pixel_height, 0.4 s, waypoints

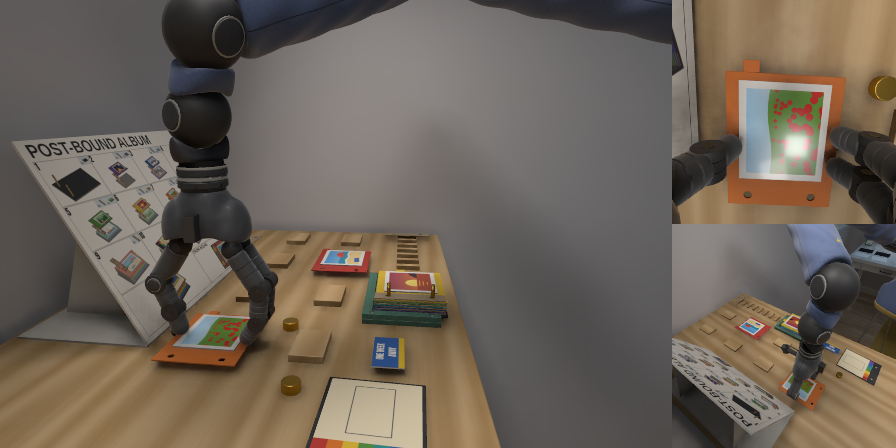R -161 264 553, 1 100 0, 99 -1 -14, 76, tips 0 -48 176, 15 50 177, -15 50 178. Base. Camera 295, 0 23 97, 100 1 0

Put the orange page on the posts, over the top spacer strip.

R213307051500500500485t500508500i500492500m500492500 B500500500
